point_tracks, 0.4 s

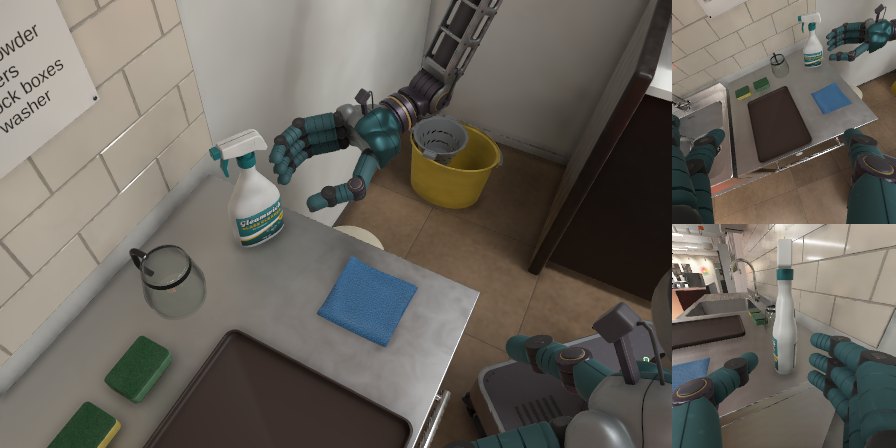R -70 -85 1057, -79 58 -22, -60 -64 48, 88, tips 0 -60 232, 37 56 234, 0 56 234, -37 56 234. L 134 187 535, -61 8 79, 72 -36 59, 202, tips 0 119 232, 37 -164 207, 0 -117 234, -37 -164 206. Camera 1789, 0 -60 -80
0: (347.0, 147.7, 1.084)
1: (316.0, 196.9, 1.031)
2: (285.2, 164.8, 1.083)
3: (0.000, -0.060, 0.232)
4: (0.037, 0.056, 0.234)
5: (0.000, 0.056, 0.234)
6: (-0.037, 0.056, 0.234)
10: (583.7, 435.5, 0.440)
11: (523.1, 352.0, 0.601)
12: (396.5, 479.2, 0.469)
13: (0.000, 0.119, 0.232)
14: (0.037, -0.164, 0.207)
15: (0.000, -0.117, 0.234)
16: (-0.037, -0.164, 0.206)

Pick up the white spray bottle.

0: (318.8, 167.1, 1.068)
1: (284.7, 217.2, 1.017)
2: (256.6, 184.6, 1.068)
3: (0.000, -0.057, 0.232)
4: (0.037, 0.053, 0.234)
5: (0.000, 0.053, 0.234)
6: (-0.037, 0.053, 0.234)
10: (583.5, 435.4, 0.440)
11: (523.0, 351.8, 0.601)
12: (396.3, 478.9, 0.469)
13: (0.000, 0.120, 0.232)
14: (0.037, -0.164, 0.206)
